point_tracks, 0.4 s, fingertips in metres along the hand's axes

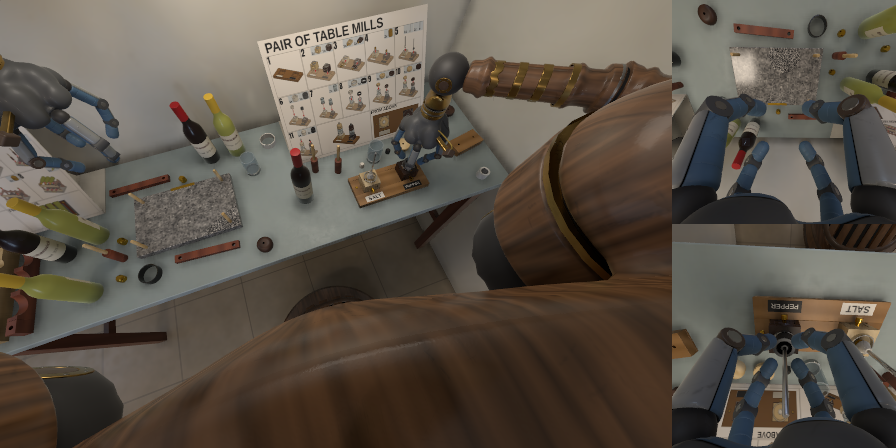R 244 -215 802, 0 39 92, -92 -36 15, 37, tips 0 -28 179, 28 0 179, 0 29 178, -27 0 178. L -523 -164 536, 0 38 93, -42 84 -34, 76, tips 0 48 179, 48 0 179, 0 -48 179, -48 0 179. Base. Camera 1621, 0 -38 -92
0: (423.1, 128.7, 0.691)
1: (419.6, 159.1, 0.797)
2: (402.3, 153.5, 0.806)
3 thumb: (0.000, -0.028, 0.179)
4 index: (0.028, 0.000, 0.179)
5 middle: (0.000, 0.029, 0.178)
6 ring: (-0.027, 0.000, 0.178)
10: (28.6, 100.3, 0.425)
11: (74.8, 163.8, 0.519)
12: (108.5, 130.8, 0.552)
13 thumb: (0.000, 0.048, 0.179)
14 index: (0.048, 0.000, 0.179)
15 middle: (0.000, -0.048, 0.179)
16 ring: (-0.048, 0.000, 0.179)
base: (0.000, 0.000, 0.000)

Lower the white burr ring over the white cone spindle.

0: (433.8, 104.5, 0.616)
1: (430.2, 142.2, 0.721)
2: (407.5, 135.1, 0.731)
3 thumb: (0.000, -0.034, 0.179)
4 index: (0.034, 0.000, 0.179)
5 middle: (0.000, 0.034, 0.179)
6 ring: (-0.034, 0.000, 0.179)
10: (28.1, 100.5, 0.424)
11: (74.4, 164.1, 0.519)
12: (108.2, 130.9, 0.552)
14 index: (0.048, 0.000, 0.178)
